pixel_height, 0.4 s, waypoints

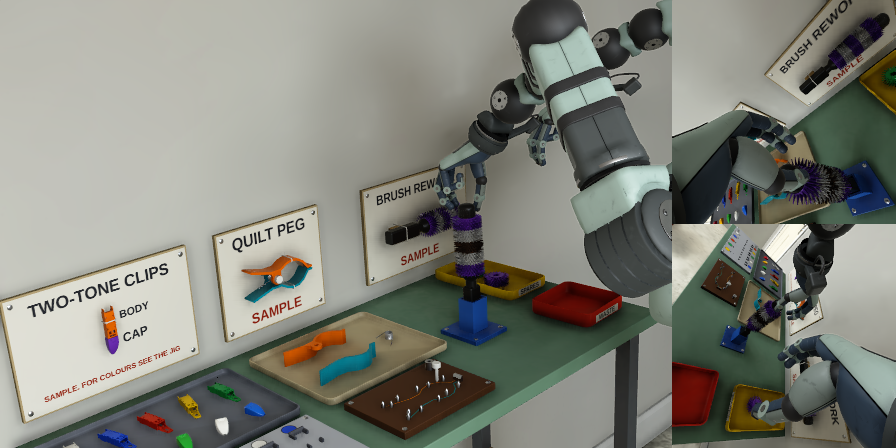R 363 365 1500, -1 100 1, -98 -1 -20, 58, tips 12 4 105, 20 74 106, 5 74 106, -9 34 56. L 183 414 1423, 0 100 -1, 83 0 -55, 31, tips 11 -15 105, 21 -58 105, 4 -59 106, -8 -35 48. Base. Camera 641, -2 29 96, 100 8 0

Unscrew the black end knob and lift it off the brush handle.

R557156276500500500501t500499500m500500500r500500500 L445203227500531500515t502508499i499491500m501492500r500501507 B500500500
